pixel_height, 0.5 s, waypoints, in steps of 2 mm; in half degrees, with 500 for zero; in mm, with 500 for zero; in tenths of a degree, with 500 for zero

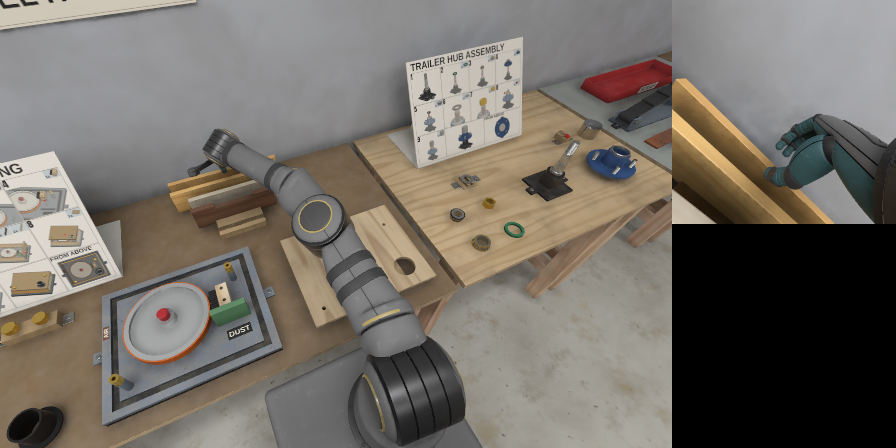R -310 590 687, -10 97 22, -40 -24 89, 26, tips 13 20 105, 18 59 105, 3 59 105. Base. Camera 1483, 0 78 63, 100 0 0

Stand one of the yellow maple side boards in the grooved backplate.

R224172431500500500499t500500500
